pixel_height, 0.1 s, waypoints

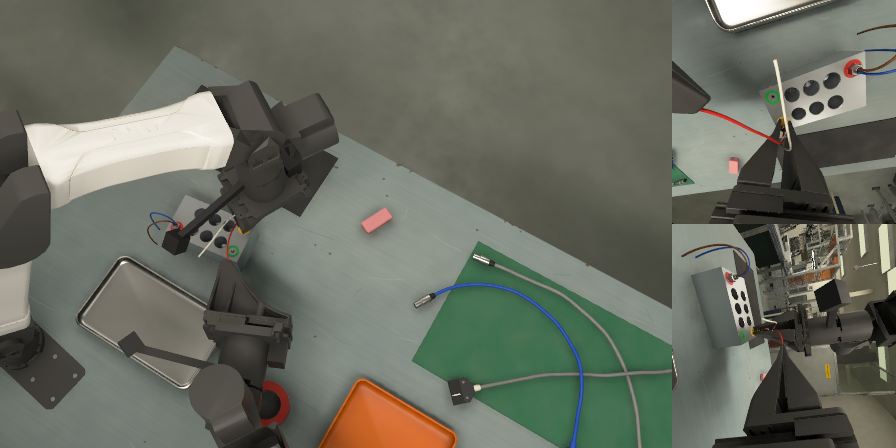R -140 842 255, 12 11 99, 1 -99 10, 0. L -127 899 334, 1 100 1, -56 0 83, 9. Camera 962, 0 94 35, 100 0 0

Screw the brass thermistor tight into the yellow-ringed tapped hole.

R224268120500499500500 L243224064500521500512
